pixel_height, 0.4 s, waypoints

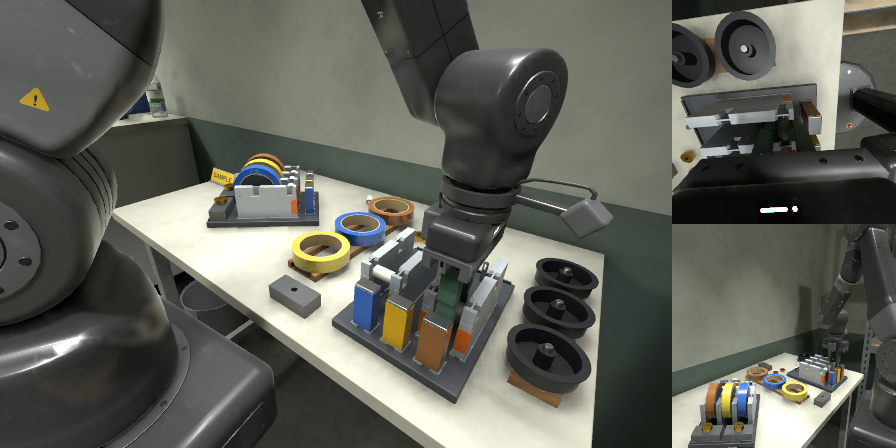R 138 252 281, 0 100 0, -65 0 -76, 26. Base. Camera 331, 0 46 89, 100 -1 0

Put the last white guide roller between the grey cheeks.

R452298085 B500500500
